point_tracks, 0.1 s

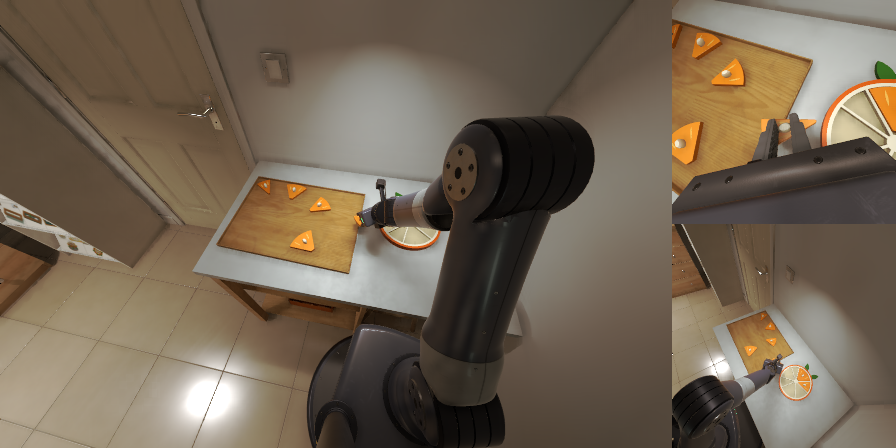R 103 -34 780, -24 -2 97, 90 -38 22, 19. Base. Camera 699, 0 -58 -81
0: (379.6, 212.2, 0.664)
1: (359.7, 215.3, 0.776)
2: (369.5, 211.2, 0.784)
base: (0.000, 0.000, 0.000)

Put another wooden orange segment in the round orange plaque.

0: (381.8, 208.9, 0.667)
1: (369.0, 210.2, 0.786)
2: (374.5, 209.2, 0.787)
